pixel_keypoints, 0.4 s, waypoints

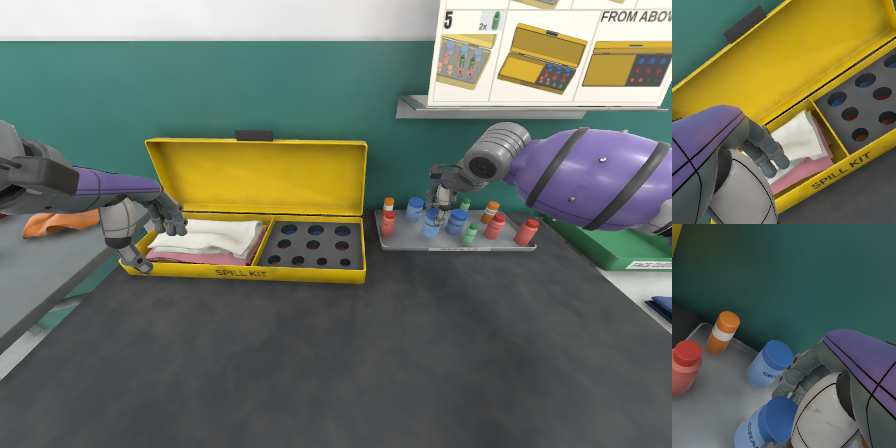R 246 -25 558, 0 78 62, 9 -62 78, 36, tips 16 20 124, 24 70 125, 6 71 126, -10 43 55. L -253 30 325, 0 79 62, -1 62 -79, 60, tips 15 -9 124, 21 -84 125, 4 -84 125, -13 -85 121. Base. Head 0 38. Camera 416, 0 -79 -62

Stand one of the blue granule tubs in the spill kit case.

R604409406592490428586475412t500511498i499496499m500494499r500499501 L275413499306563493343503504t500500500i500500500m500500500r500500500
